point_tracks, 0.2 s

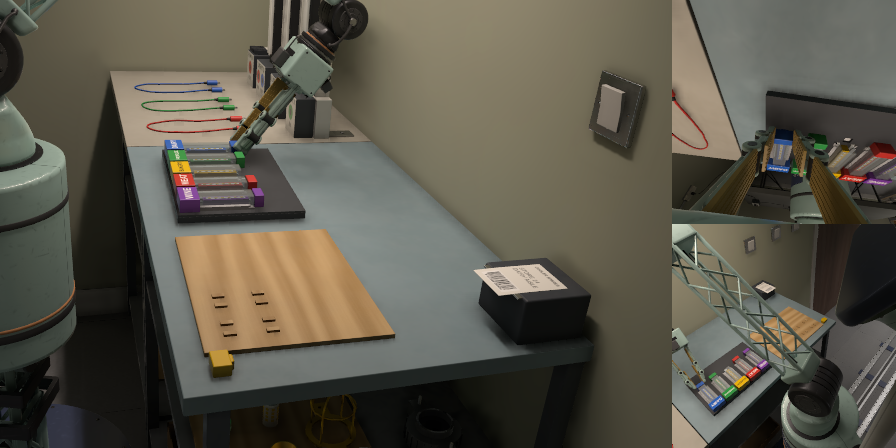R -201 -185 1627, -64 75 16, 28 42 -86, 34. Base. Camera 1438, 9 -91 -41
0: (277.5, 95.1, 1.608)
1: (240.9, 134.0, 1.651)
2: (245.2, 142.2, 1.604)
base: (0.000, 0.000, 0.000)

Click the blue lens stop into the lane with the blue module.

0: (277.9, 94.8, 1.610)
1: (243.4, 136.8, 1.638)
2: (245.0, 139.7, 1.621)
